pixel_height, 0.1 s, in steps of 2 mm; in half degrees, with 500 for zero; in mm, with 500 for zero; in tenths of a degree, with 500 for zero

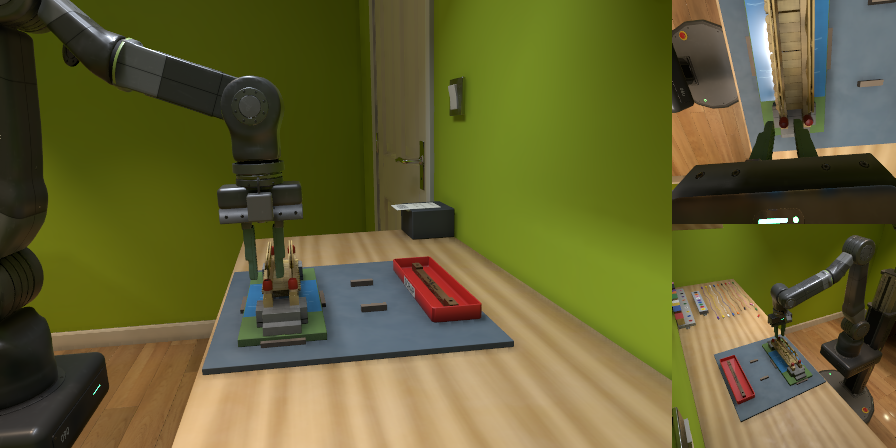R -107 199 657, 0 100 0, 99 0 11, 25. Base. Camera 1148, -1 21 98, 100 4 0

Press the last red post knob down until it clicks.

R265268475500500500500 B500500500
